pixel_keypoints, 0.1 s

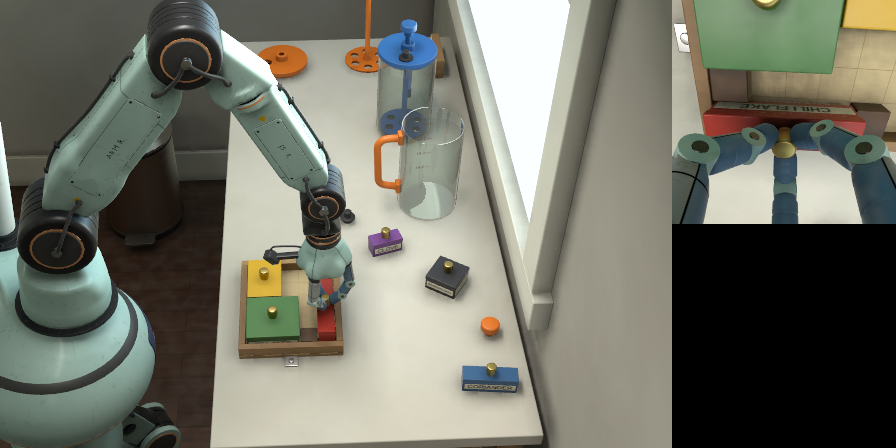R -19 132 1719, 1 73 69, 41 -63 66, 10, tips 0 -13 146, 12 7 146, -11 7 146. Base. Camera 1350, 0 -72 -69

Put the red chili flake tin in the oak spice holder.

R487542502484626499494599505t500526483i468481472m533480471 B500500500
